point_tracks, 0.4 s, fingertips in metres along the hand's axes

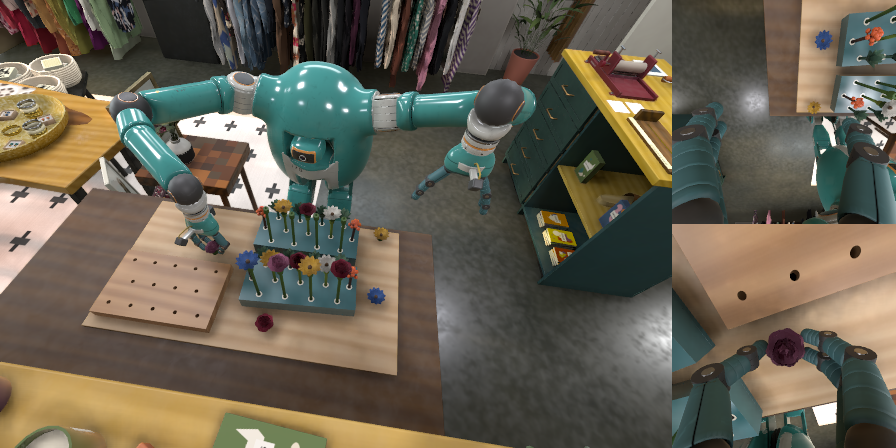R -352 66 886, -5 61 79, -91 -34 21, 35, tips 0 -26 145, 12 26 146, -12 26 146. L 254 -54 689, -5 61 79, -98 -17 8, 126, tips 0 75 145, 12 -74 147, -12 -74 147. Base. Camera 823, 5 -61 -79
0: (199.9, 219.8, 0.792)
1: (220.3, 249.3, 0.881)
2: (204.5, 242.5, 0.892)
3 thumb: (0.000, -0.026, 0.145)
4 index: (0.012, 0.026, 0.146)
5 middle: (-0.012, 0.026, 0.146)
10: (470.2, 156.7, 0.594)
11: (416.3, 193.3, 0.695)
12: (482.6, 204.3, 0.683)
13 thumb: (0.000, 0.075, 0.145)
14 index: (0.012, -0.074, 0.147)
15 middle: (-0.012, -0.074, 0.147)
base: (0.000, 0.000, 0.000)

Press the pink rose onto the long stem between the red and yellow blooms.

0: (216.3, 197.8, 0.732)
1: (233.8, 230.7, 0.822)
2: (221.8, 225.8, 0.830)
3 thumb: (0.000, -0.014, 0.141)
4 index: (0.012, 0.015, 0.143)
5 middle: (-0.012, 0.015, 0.143)
10: (470.2, 156.8, 0.594)
11: (416.3, 193.3, 0.695)
12: (482.6, 204.3, 0.683)
